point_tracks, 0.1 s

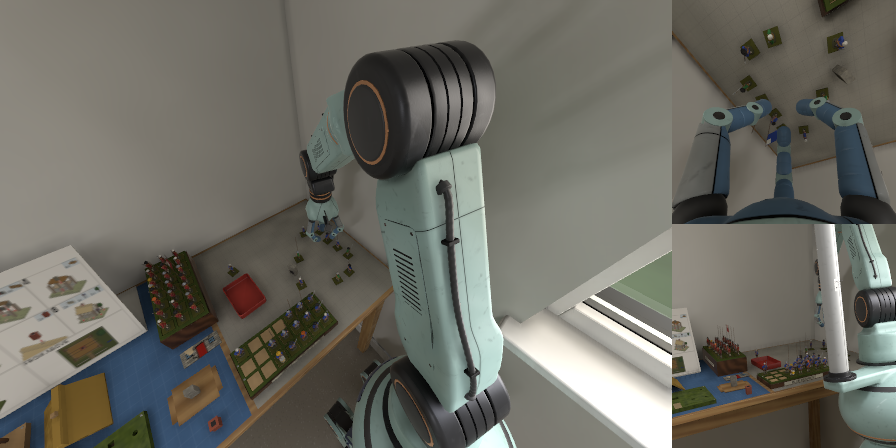R -38 30 715, 2 70 71, -96 -19 21, 33, tips 0 -25 146, 21 12 146, -21 12 146. Base. Head -41 46. Camera 698, 0 -70 -72
0: (320.7, 203.9, 0.629)
1: (331.2, 234.2, 0.709)
2: (315.3, 230.9, 0.721)
3: (0.000, -0.025, 0.146)
4: (0.021, 0.012, 0.146)
5: (-0.021, 0.012, 0.146)
base: (0.000, 0.000, 0.000)
head: (-0.713, 0.801)

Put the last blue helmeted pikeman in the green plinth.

0: (332.4, 195.9, 0.667)
1: (339.7, 227.3, 0.742)
2: (326.4, 221.1, 0.763)
3: (0.000, -0.025, 0.147)
4: (0.022, 0.013, 0.146)
5: (-0.022, 0.013, 0.146)
